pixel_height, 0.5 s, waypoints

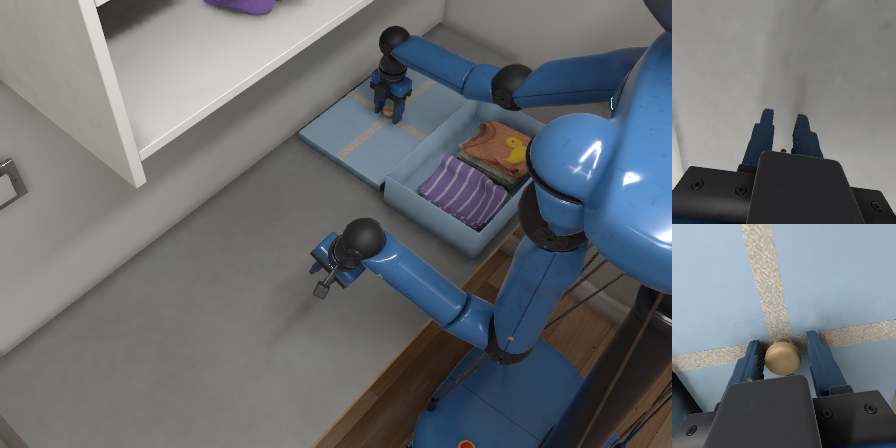R 154 1295 1368, 0 100 0, -75 0 66, 48. L -10 1222 820, -33 90 28, 70 43 -58, 24. Base. Camera 1333, 1 79 61, 100 -1 0

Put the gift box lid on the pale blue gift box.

R387112038499500500455 L321273111 B500500500
